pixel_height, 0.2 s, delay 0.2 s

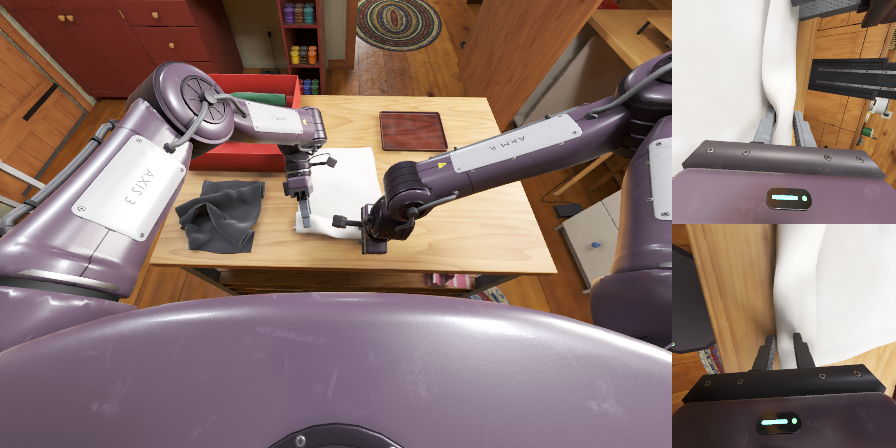R 72 583 272, -14 94 30, 0 -31 95, 26. L -76 571 306, 15 64 -75, 0 -76 -65, 26. Base. Head 0 63. Camera 603, 0 89 46, 100 0 0

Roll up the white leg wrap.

R362235019500500500492 L307221032500500500500 B500500500 E500500
